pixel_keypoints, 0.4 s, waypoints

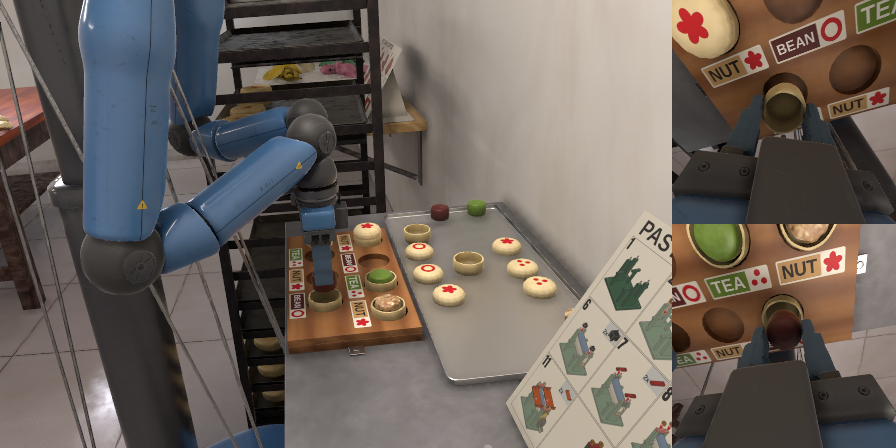R -21 77 958, 7 91 40, 6 39 -92, 39. L -35 16 1130, 8 91 41, -44 40 -81, 46. Base. Camera 544, -7 -91 -40

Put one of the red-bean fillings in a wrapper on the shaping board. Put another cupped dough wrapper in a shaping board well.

R479468501485557500485579505 L475426500473523502488504498 B500500500
